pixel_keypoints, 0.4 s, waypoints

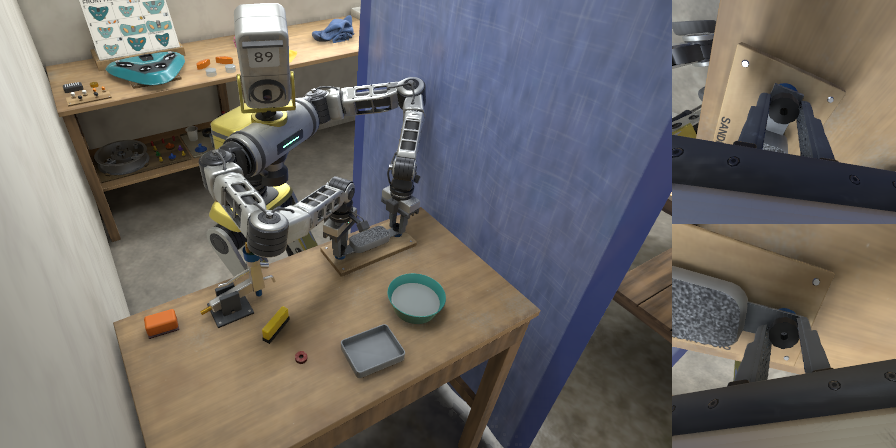R 12 71 1377, 0 77 64, -51 55 -66, 28. L 189 7 1455, -1 77 64, 65 49 -58, 29. Base. Camera 1801, 1 -77 -64

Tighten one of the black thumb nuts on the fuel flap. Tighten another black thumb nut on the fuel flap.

R503487499507535488500535510 L564455500560505504560499495 B500500500
